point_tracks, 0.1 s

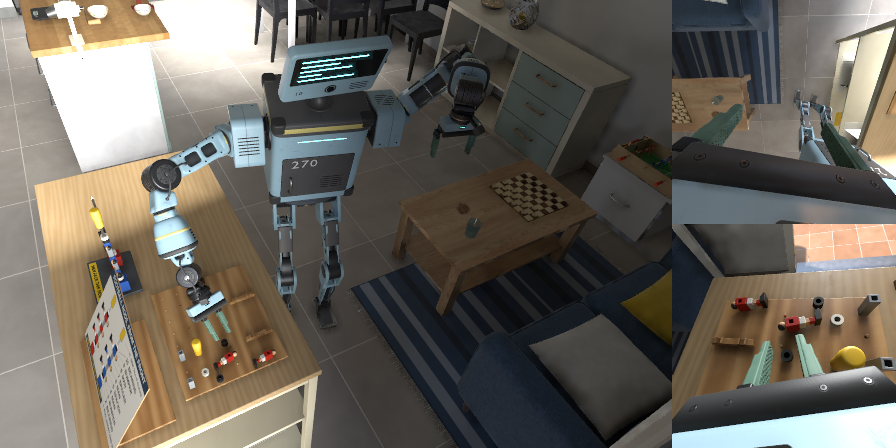R -358 340 1500, 44 89 14, -72 44 -53, 33. L 364 -231 1523, -8 70 71, -97 13 -23, 110. Base. Camera 1403, 8 -70 -71
0: (202.0, 298.7, 1.483)
1: (227.6, 327.1, 1.514)
2: (213.1, 336.7, 1.486)
10: (459.4, 118.0, 1.438)
11: (430.7, 152.3, 1.508)
12: (468.0, 148.6, 1.538)
base: (0.000, 0.000, 0.000)

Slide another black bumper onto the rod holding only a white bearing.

0: (203.1, 300.3, 1.491)
1: (228.5, 328.6, 1.521)
2: (214.1, 338.1, 1.493)
10: (459.4, 118.2, 1.438)
11: (430.7, 152.4, 1.508)
12: (468.0, 148.7, 1.538)
